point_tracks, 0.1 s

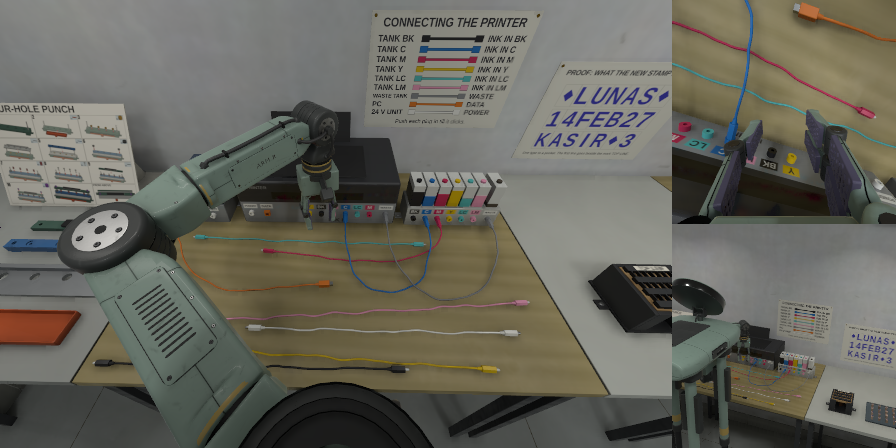R -41 -19 689, 0 70 71, -95 22 -22, 50. Base. Head 0 45. Camera 570, 0 -71 -71
0: (316.6, 176.8, 0.604)
1: (332.1, 212.6, 0.697)
2: (305.5, 218.6, 0.682)
base: (0.000, 0.000, 0.000)
head: (0.000, 0.787)

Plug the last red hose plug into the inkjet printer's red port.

0: (302.0, 179.9, 0.600)
1: (317.8, 213.4, 0.699)
2: (294.0, 224.6, 0.670)
